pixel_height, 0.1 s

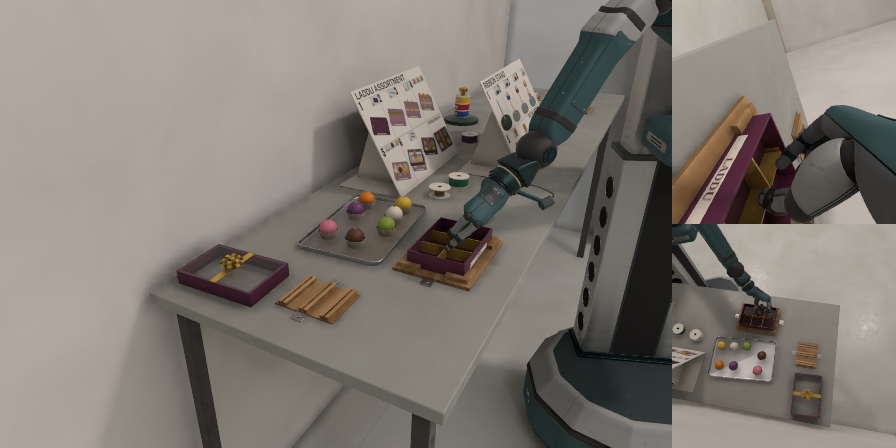R 223 497 916, -48 85 22, -59 -13 -80, 14, tips 15 26 124, 16 68 126, 6 43 74. Base. Camera 548, -1 44 90, 100 3 0

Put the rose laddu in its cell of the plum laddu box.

R454235065494508492512t500491500i500507500m500500501
